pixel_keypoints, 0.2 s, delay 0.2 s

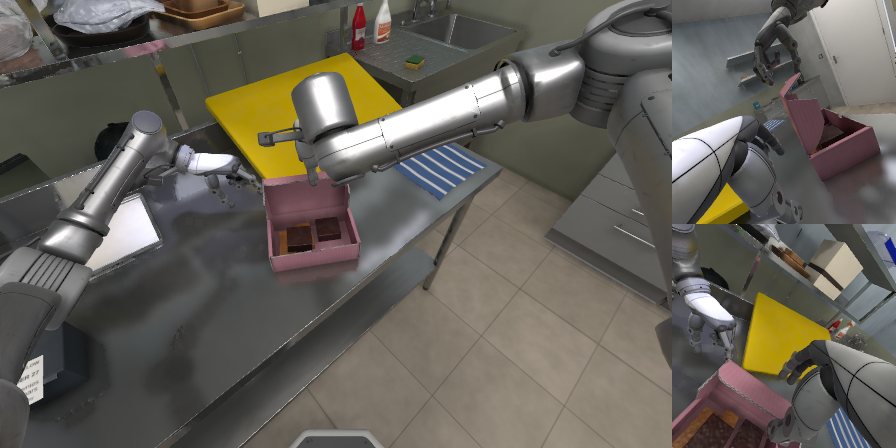R -58 -120 623, -2 59 81, -20 -80 57, 60, tips 12 13 134, 26 89 136, 7 89 135, -11 43 71. L -235 -69 756, 39 66 64, -90 41 13, 47, tips 12 -7 134, 17 -94 136, 7 -47 80, -10 -43 71. Base. Head 0 49. Camera 1478, 0 -66 -76

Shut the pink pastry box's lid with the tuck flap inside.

R460313559468407539464379539t500500500r500500500 L378404500395468501421450500t500499500i500500500m500500500r500500500 B500500500 E501500
